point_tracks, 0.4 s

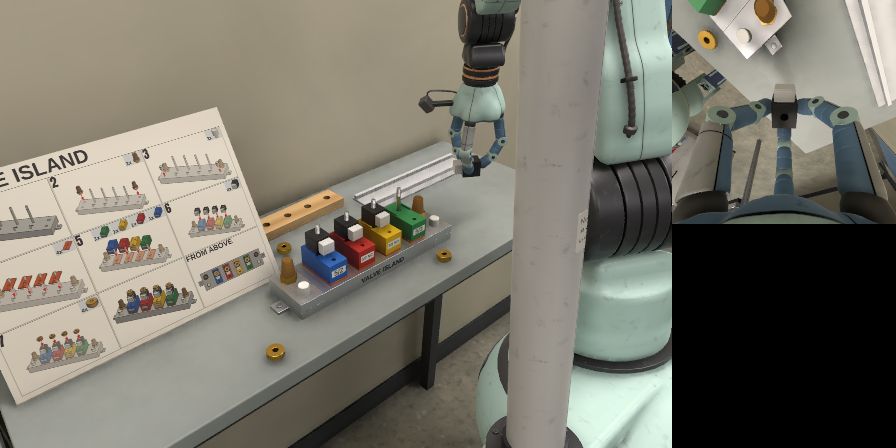R 251 -115 1018, 5 85 53, 47 -49 73, 25, tips 0 -22 146, 19 12 146, -15 9 145. Base. Camera 586, -3 -84 -54
0: (477.2, 97.4, 0.955)
1: (467.8, 165.5, 1.002)
2: (474.9, 155.5, 1.035)
3: (0.000, -0.022, 0.146)
4: (0.019, 0.012, 0.146)
5: (-0.015, 0.009, 0.145)
base: (0.000, 0.000, 0.000)

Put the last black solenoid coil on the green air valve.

0: (447.7, 91.9, 0.925)
1: (448.5, 160.9, 0.975)
2: (439.6, 154.4, 1.000)
3: (0.000, -0.010, 0.141)
4: (0.004, 0.001, 0.138)
5: (-0.003, 0.003, 0.139)
